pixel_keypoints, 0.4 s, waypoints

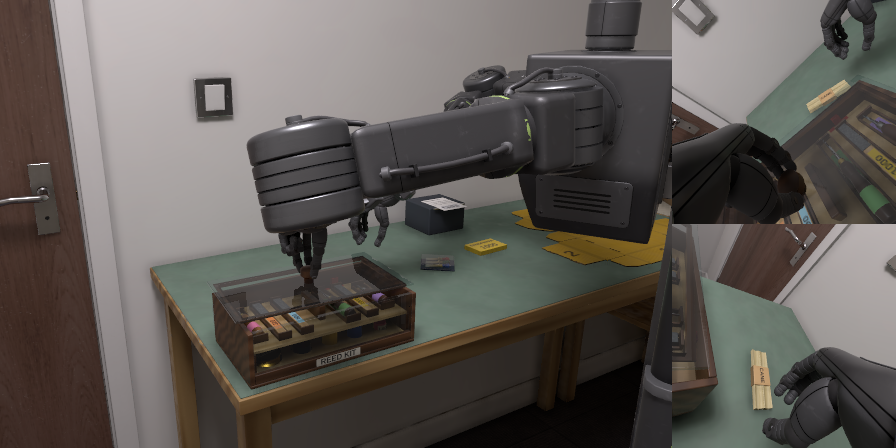R 66 32 1174, -3 95 33, -92 -15 36, 24, tips 13 21 105, 18 57 106, 3 57 105, -10 57 102, -23 59 92. L -44 72 959, 0 95 30, 50 26 -82, 19, tips 12 -23 104, 21 -54 105, 5 -56 105, -8 -36 47, -18 -35 43. Base. Camera 500, 0 -95 -31

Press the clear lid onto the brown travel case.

R541437528550525526528518532t500500500i500500499m500500500l500500500 L476457509480565516473557503t505469486i497516494m500516493r500500500l500500500 B500500500
